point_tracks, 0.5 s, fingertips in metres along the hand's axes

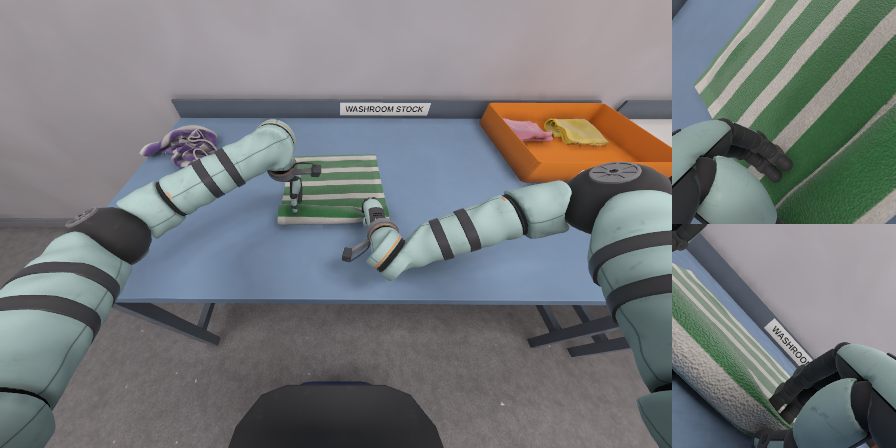R 80 -23 590, -2 9 100, -3 -100 9, 14, tips 13 25 105, 18 52 106, 3 51 105. L -105 -54 595, 1 84 55, 3 55 -84, 50, tips 13 -8 104, 18 -71 105, 4 -71 105. Base. Head 0 40. Camera 1279, 0 -60 -80
0: (374.3, 206.6, 0.470)
1: (365.6, 220.6, 0.588)
2: (365.1, 207.8, 0.592)
3 thumb: (0.013, 0.025, 0.105)
4 index: (0.018, 0.052, 0.106)
5 middle: (0.003, 0.051, 0.105)
10: (290.2, 157.9, 0.530)
11: (294.1, 209.4, 0.566)
12: (297.1, 196.9, 0.625)
13 thumb: (0.013, -0.008, 0.104)
14 index: (0.018, -0.071, 0.105)
15 middle: (0.004, -0.071, 0.105)
base: (0.000, 0.000, 0.000)
head: (0.000, 0.700)

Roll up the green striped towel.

0: (374.3, 206.7, 0.471)
1: (365.6, 220.1, 0.589)
2: (365.1, 208.4, 0.592)
3 thumb: (0.013, 0.027, 0.104)
4 index: (0.018, 0.051, 0.105)
5 middle: (0.003, 0.050, 0.104)
10: (287.2, 158.9, 0.490)
11: (293.5, 209.4, 0.555)
12: (295.9, 191.0, 0.603)
13 thumb: (0.013, -0.008, 0.105)
